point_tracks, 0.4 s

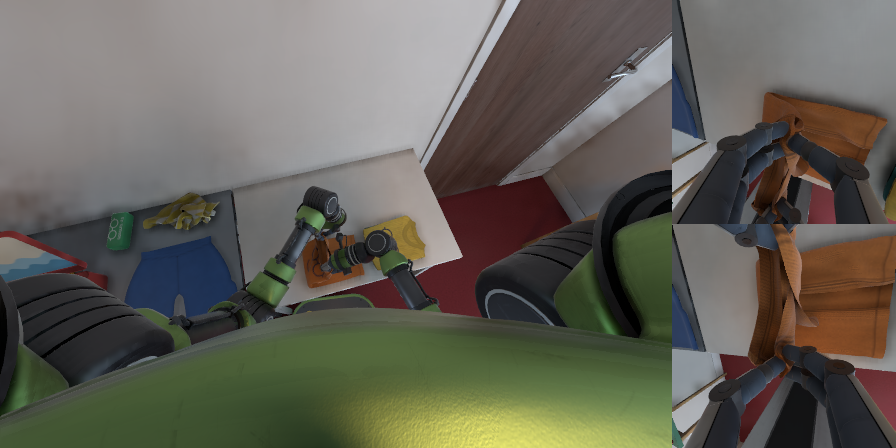R -18 151 867, -36 38 85, 90 -10 42, 0, tips 0 -6 145, 12 7 147, -12 7 145. L -50 39 911, -32 48 82, 91 -9 41, 0, tips 0 11 143, 12 -3 146, -12 0 145. Base. Camera 990, 0 -37 -93
0: (343.4, 258.1, 0.765)
1: (327.1, 268.0, 0.863)
2: (332.5, 267.0, 0.872)
3: (0.000, -0.006, 0.145)
4: (0.012, 0.007, 0.147)
5: (-0.012, 0.007, 0.145)
10: (331.5, 217.3, 0.813)
11: (323.6, 233.6, 0.915)
12: (318.4, 234.2, 0.907)
13: (0.000, 0.011, 0.143)
14: (0.012, -0.003, 0.146)
15: (-0.012, 0.000, 0.145)
base: (0.000, 0.000, 0.000)

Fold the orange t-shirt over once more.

0: (356.1, 257.1, 0.795)
1: (336.9, 267.1, 0.889)
2: (341.9, 266.2, 0.899)
3: (0.000, 0.026, 0.122)
4: (0.012, -0.022, 0.130)
5: (-0.012, -0.017, 0.132)
10: (344.4, 217.7, 0.843)
11: (333.2, 233.8, 0.942)
12: (328.3, 234.1, 0.933)
13: (0.000, -0.018, 0.125)
14: (0.012, 0.022, 0.130)
15: (-0.012, 0.023, 0.130)
